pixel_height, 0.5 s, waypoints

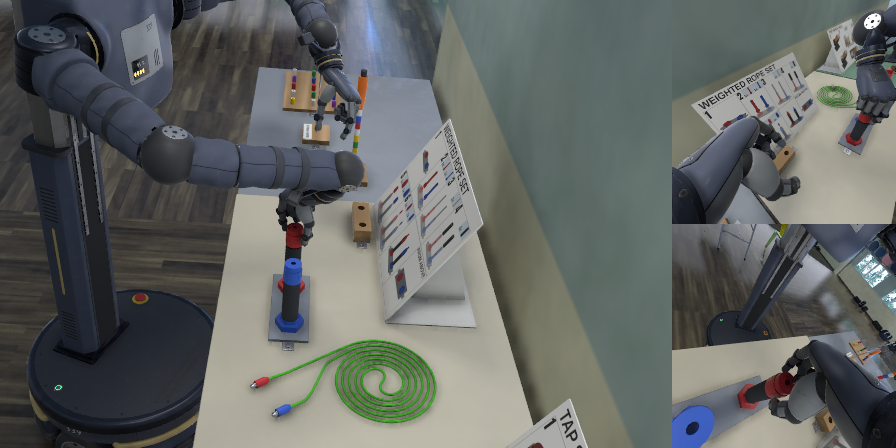R -7 870 1178, 0 100 1, -68 -1 73, 27, tips 15 17 124, 15 76 126, 6 43 74, -10 40 66, -21 39 60. L 59 781 1460, -23 88 -41, -87 0 50, 32, tips 14 -14 124, 15 -79 126, 6 -43 74, -10 -40 66, -22 -39 60. Base. Camera 1024, 5 58 81, 100 -9 0

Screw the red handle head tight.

R294232155499408500489t500507500i500490500m500500500r500500500l500500500 L331128243500500500499t500500500i500500500m500500500r500500500l500500500 B500500500
